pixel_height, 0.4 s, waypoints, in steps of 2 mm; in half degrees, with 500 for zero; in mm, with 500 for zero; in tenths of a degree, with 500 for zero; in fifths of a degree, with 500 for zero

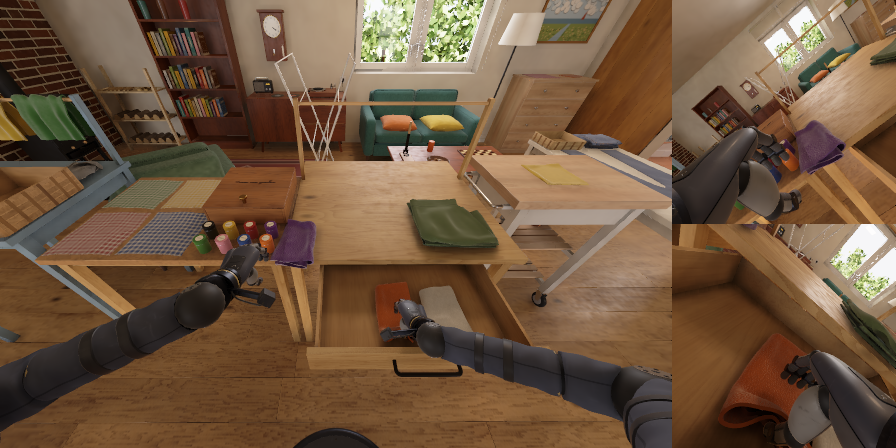R 210 727 338, 0 99 10, 0 -10 99, 62, tips 15 8 124, 21 85 125, 4 85 125, -13 86 122, -28 88 109. L -198 482 368, 4 91 42, -6 43 -90, 42, tips 15 -18 124, 21 -75 126, 4 -75 125, -13 -76 122, -28 -78 109. Base. Head 0 41. Camera 1437, 0 66 75, 100 0 0

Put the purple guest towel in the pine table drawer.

R410311404499500500499t500500500i500500500m500500500r500500500l500500500 L260268478500500500499t500500500i501499499m500500500r500500500 B500500500
